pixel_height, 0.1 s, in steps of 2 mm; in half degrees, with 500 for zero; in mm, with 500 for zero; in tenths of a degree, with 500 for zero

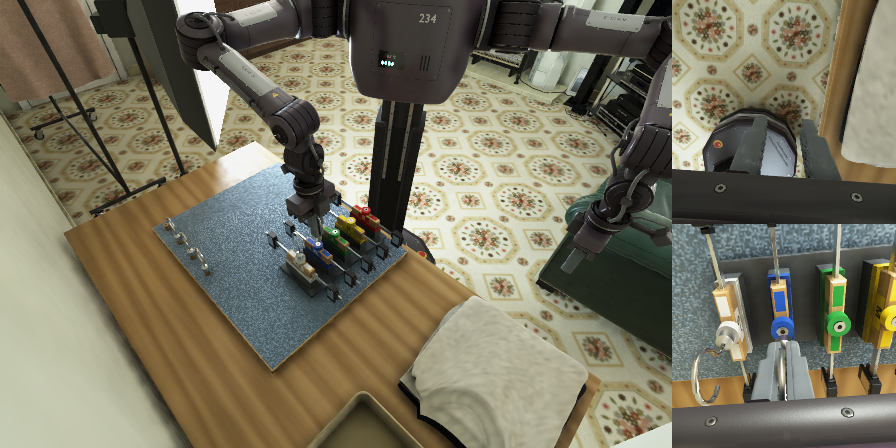R -45 640 585, 10 99 -9, 72 -1 70, 4. L 514 615 472, 0 100 0, -72 0 -70, 29. Base. Camera 1542, 0 73 69, 100 0 0

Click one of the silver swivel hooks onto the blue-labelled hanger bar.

R316231449500499501496 L571261464500500500500 B500500500
